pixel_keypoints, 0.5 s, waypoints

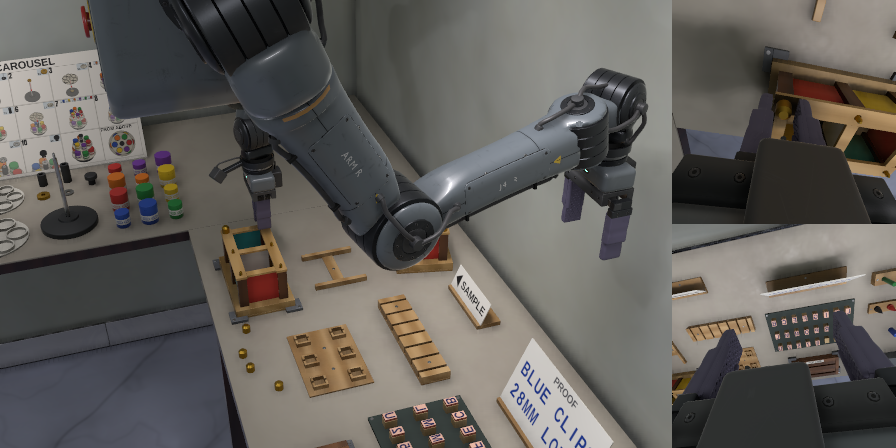R 370 10 1201, 3 84 54, 29 51 -81, 94. L -156 -11 1748, 3 84 54, 29 51 -81, 24. Base. Camera 1035, -3 -84 -54

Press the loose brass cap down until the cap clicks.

R763401500 L421407495426485501425478490 B500500500
